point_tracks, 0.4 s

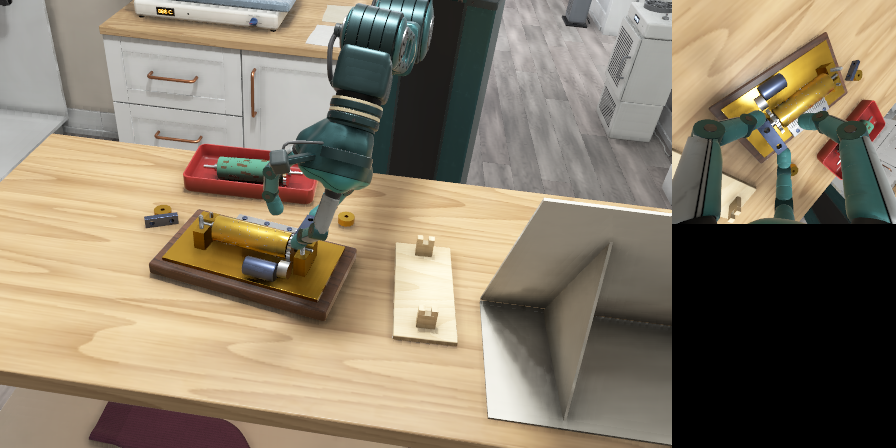R -49 -7 810, -44 64 63, -14 -75 65, 48, tips 0 -34 153, 24 14 151, -31 18 153. Base. Camera 576, 6 -80 -59
0: (338.0, 150.3, 0.734)
1: (298.9, 237.6, 0.788)
2: (293.4, 197.8, 0.832)
3: (0.000, -0.034, 0.153)
4: (0.024, 0.014, 0.151)
5: (-0.031, 0.018, 0.153)
base: (0.000, 0.000, 0.000)

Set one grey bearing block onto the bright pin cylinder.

0: (337.6, 157.5, 0.740)
1: (298.6, 238.5, 0.800)
2: (294.1, 208.2, 0.833)
3: (0.000, -0.030, 0.152)
5: (-0.025, 0.015, 0.151)
